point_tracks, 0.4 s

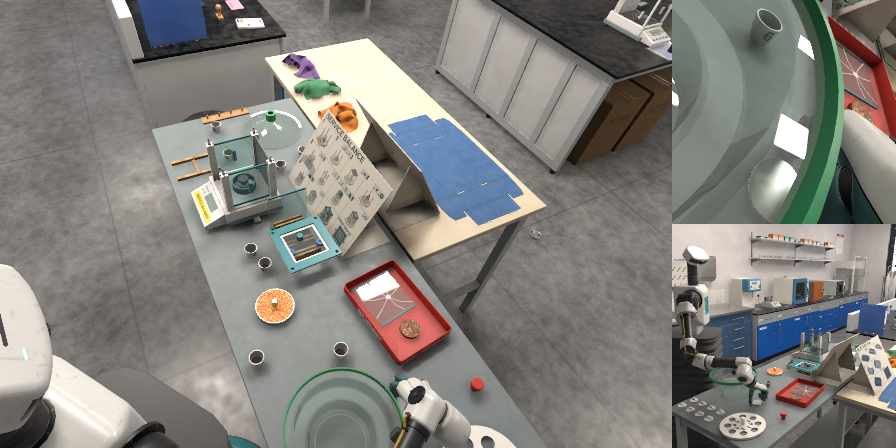R 168 461 1075, -6 64 77, -32 -74 59, 74, tips 15 3 124, 24 91 125, 7 91 125, -10 40 66, -21 39 59. Base. Camera 1123, 6 -64 -76
0: (411.2, 389.5, 0.983)
1: (409.5, 424.5, 1.047)
2: (394.3, 387.5, 1.103)
3: (0.015, 0.003, 0.124)
4: (0.024, 0.091, 0.125)
5: (0.007, 0.091, 0.125)
6: (-0.010, 0.040, 0.066)
7: (-0.021, 0.039, 0.059)
base: (0.000, 0.000, 0.000)

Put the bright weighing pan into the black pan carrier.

0: (410.8, 390.6, 0.985)
1: (408.5, 423.9, 1.052)
2: (394.6, 389.9, 1.102)
3: (0.015, 0.009, 0.124)
4: (0.024, 0.085, 0.125)
5: (0.007, 0.086, 0.125)
